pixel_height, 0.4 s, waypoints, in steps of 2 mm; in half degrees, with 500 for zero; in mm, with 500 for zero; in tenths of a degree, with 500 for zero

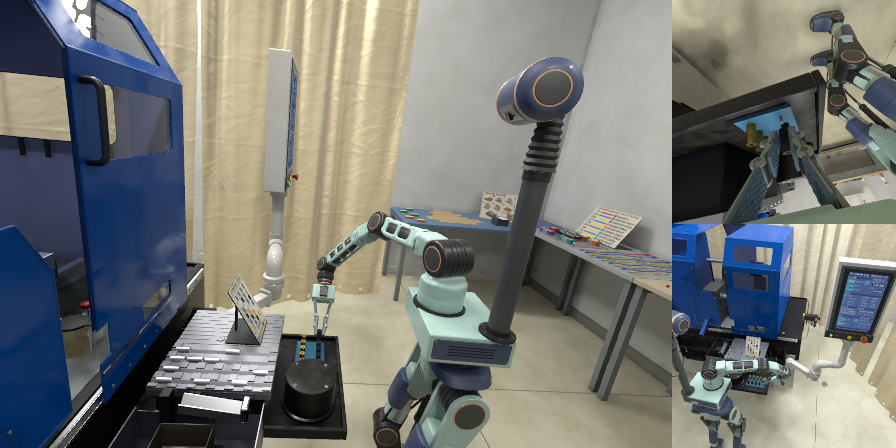R 8 766 1177, -2 71 -71, 100 0 -2, 16. Base. Camera 1514, 2 26 96, 100 -9 0

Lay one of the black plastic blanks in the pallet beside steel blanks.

R318322396516484516484 B500500500
